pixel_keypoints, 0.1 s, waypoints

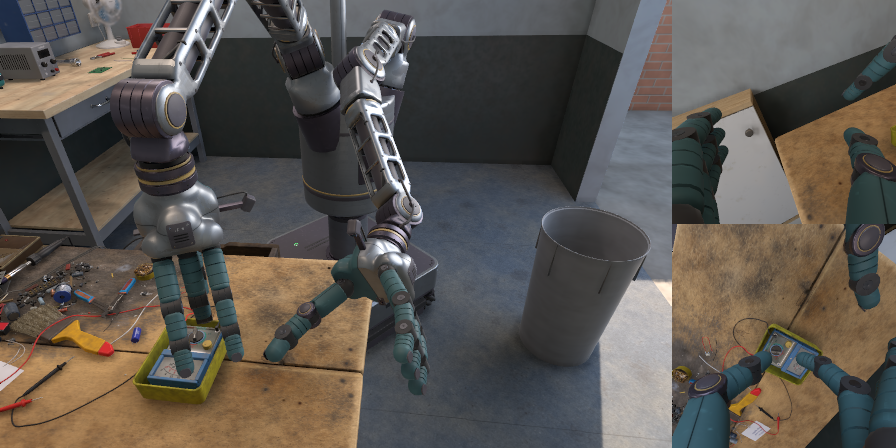R -244 134 773, 3 84 54, 36 50 -79, 41, tips 0 -36 232, 37 164 207, 0 34 235, -37 164 206. L 6 200 655, -36 62 -69, -86 6 51, 202, tips 0 120 232, 37 -117 235, 0 -117 235, -37 -117 235. Camera 690, -3 -83 -55

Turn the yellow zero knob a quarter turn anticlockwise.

R353507504365566520370612489t500483500i500500500m500516500r500500501 L527607501446684501571704500t500500500i500500500m500500500r500500500
